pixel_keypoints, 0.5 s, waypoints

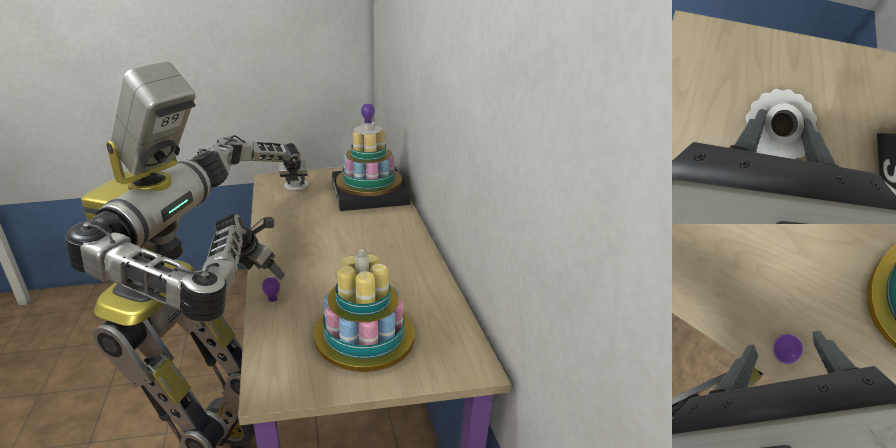R -187 127 1451, 37 56 74, 75 29 -59, 78. L -168 -180 2169, 3 43 90, 100 -4 -1, 49. Base. Camera 1707, -5 -87 -48

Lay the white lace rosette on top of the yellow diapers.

R412532500 L456401478467425477454425480 B500500500
